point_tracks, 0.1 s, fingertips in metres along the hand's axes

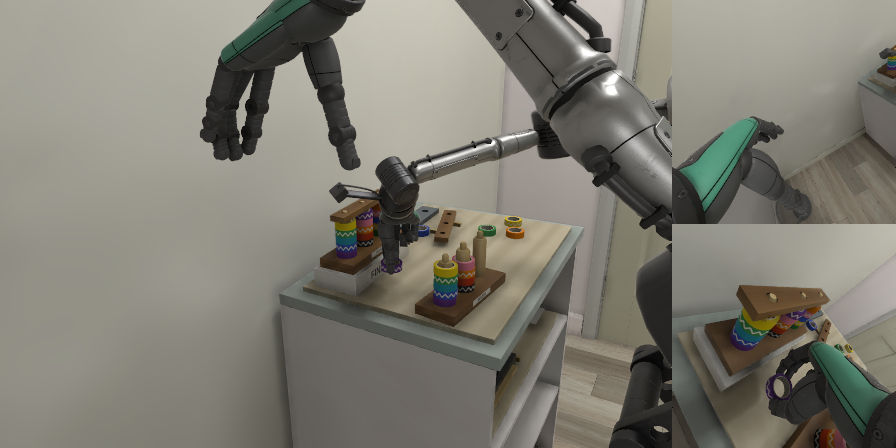R 108 72 1081, 5 93 35, 11 -36 93, 34, tips 15 18 124, 24 67 125, 6 68 125, -10 40 64, -21 40 57. L -39 -66 487, 5 93 36, 83 16 -53, 96, tips 15 12 123, 21 -106 124, 4 -106 125, -13 -107 122, -28 -104 102. Base. Camera 532, -5 -93 -36
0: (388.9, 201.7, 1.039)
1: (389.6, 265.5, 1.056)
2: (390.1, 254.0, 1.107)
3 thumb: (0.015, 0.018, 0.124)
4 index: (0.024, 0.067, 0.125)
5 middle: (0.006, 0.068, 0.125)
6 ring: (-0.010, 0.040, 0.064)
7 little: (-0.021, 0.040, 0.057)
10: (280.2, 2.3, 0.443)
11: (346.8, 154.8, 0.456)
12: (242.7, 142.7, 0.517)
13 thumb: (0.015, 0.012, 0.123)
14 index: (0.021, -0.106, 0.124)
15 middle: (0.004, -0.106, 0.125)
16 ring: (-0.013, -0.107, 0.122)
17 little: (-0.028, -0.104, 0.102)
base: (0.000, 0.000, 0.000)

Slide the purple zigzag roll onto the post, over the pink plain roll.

0: (398.7, 180.9, 1.019)
1: (401.8, 244.6, 1.043)
2: (397.1, 237.0, 1.079)
3 thumb: (0.017, 0.039, 0.119)
4 index: (0.023, 0.057, 0.123)
5 middle: (0.006, 0.057, 0.121)
6 ring: (-0.010, 0.040, 0.060)
7 little: (-0.021, 0.040, 0.055)
10: (280.9, 1.3, 0.444)
11: (347.3, 153.9, 0.456)
12: (243.2, 141.8, 0.518)
